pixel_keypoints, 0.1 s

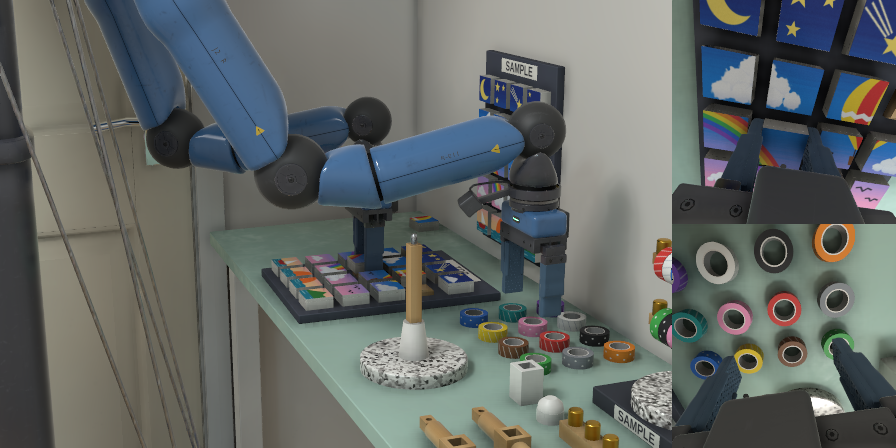R 261 95 1502, 1 96 26, 32 24 -91, 94. L 52 56 1794, 1 96 27, 29 25 -92, 41. Base. Camera 568, -1 -96 -26

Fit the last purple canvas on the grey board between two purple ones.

R695475500 L531450501536564504526551499 B500500500
